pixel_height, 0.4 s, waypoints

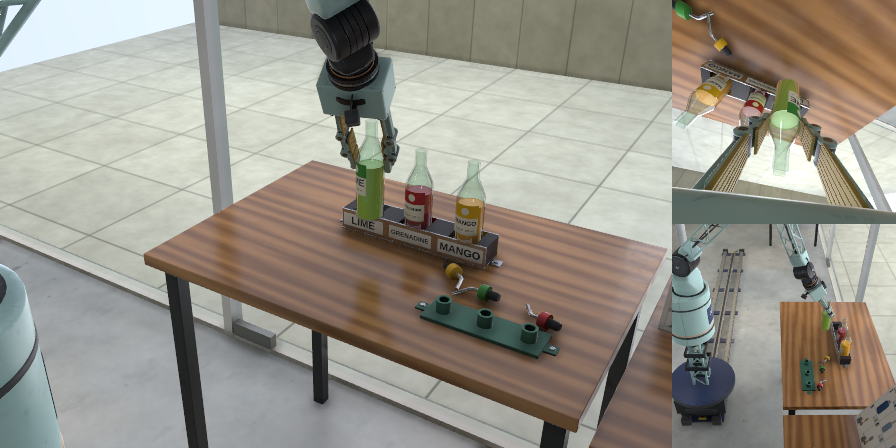R 66 537 1332, 16 86 49, -95 0 31, 57. Base. Camera 747, 0 46 89, 100 1 0

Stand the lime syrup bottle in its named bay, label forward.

R371147206502450500491 B500500500
